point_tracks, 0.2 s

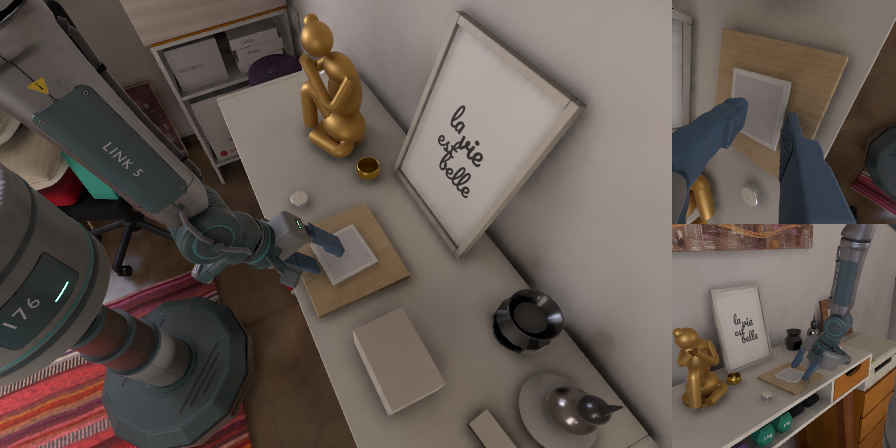R -38 71 634, 50 29 81, -76 59 27, 42. Camera 604, -7 -53 -84
0: (269.9, 247.0, 0.537)
1: (326.9, 252.7, 0.626)
2: (300.9, 271.9, 0.643)

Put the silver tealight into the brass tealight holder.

0: (269.2, 244.6, 0.531)
1: (326.1, 251.2, 0.621)
2: (299.7, 270.5, 0.637)
